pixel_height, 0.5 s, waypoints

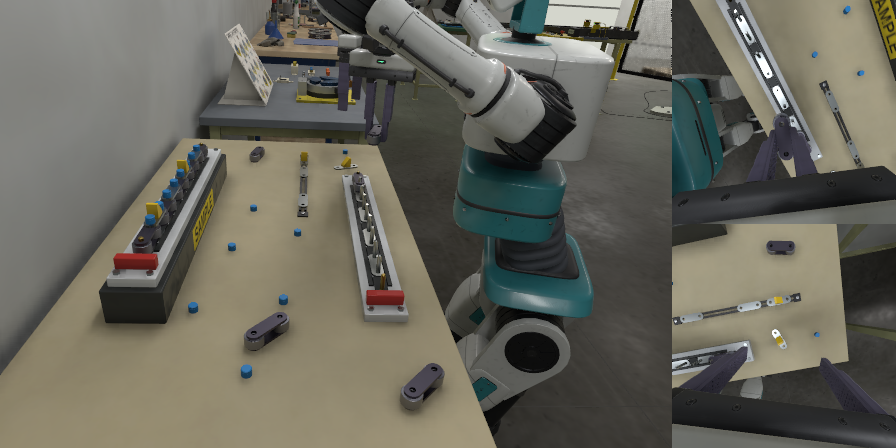R 52 292 1278, 0 100 0, 28 0 96, 128. L 102 294 985, 0 100 0, -96 0 27, 22. Base. Camera 479, 2 46 89, 100 -5 0

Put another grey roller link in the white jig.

R349099187500500500500 L375133185500500500488 B500500647
